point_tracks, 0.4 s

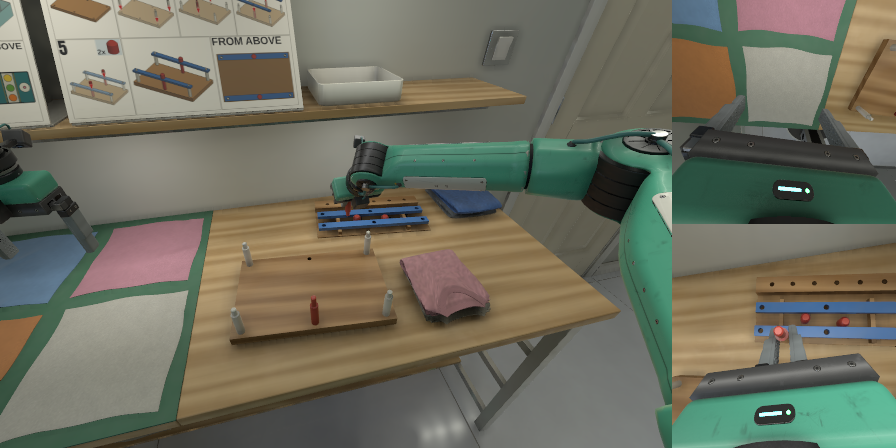R 31 -59 745, -17 25 95, 96 -18 22, 15. L -455 36 454, 0 79 62, 99 -8 10, 110. Base. Head -7 38. Camera 529, 0 -79 -61
0: (358.5, 182.8, 0.630)
1: (340.7, 201.5, 0.741)
2: (353.4, 199.3, 0.749)
10: (-8.3, 178.8, 0.380)
11: (91.8, 242.2, 0.460)
12: (2.6, 249.2, 0.448)
base: (0.000, 0.000, 0.000)
head: (-0.118, 0.658)

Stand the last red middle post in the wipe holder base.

0: (339.6, 200.5, 0.593)
1: (321.9, 218.4, 0.701)
2: (329.3, 216.2, 0.708)
10: (-8.4, 179.0, 0.380)
11: (91.7, 242.3, 0.460)
12: (2.5, 249.3, 0.448)
